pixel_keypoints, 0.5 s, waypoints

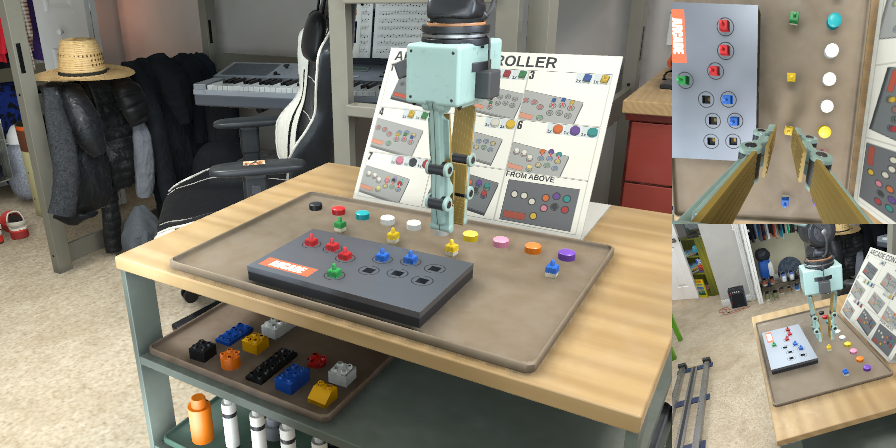R 165 -19 971, 3 94 35, 63 -29 72, 27. Camera 418, -4 -93 -36

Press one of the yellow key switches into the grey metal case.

R616369509606496511622482510
